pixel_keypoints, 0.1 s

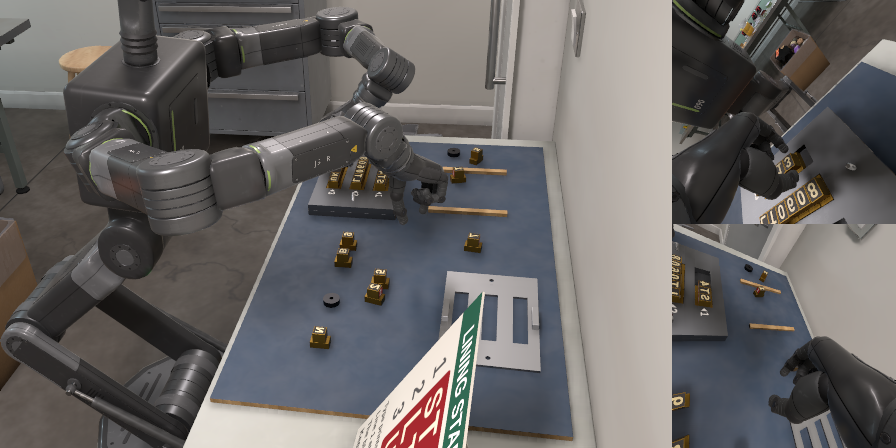R 132 -21 1267, 4 83 55, 77 -38 51, 17, tips 15 24 125, 15 70 126, 6 43 74, -10 40 66, -21 39 59. L 7 -134 1542, 0 91 42, 97 10 -21, 16, tips 15 -25 124, 15 -68 126, 6 -44 71, -10 -40 65, -22 -39 58. Base. Camera 1670, -5 -83 -55

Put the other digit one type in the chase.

R577387500569485501583475499t500500500i500500500m500500500r500500499l500500500 L503300492513387492493385492t500501500i500499499m500500501r500500500l501500501 B500500500
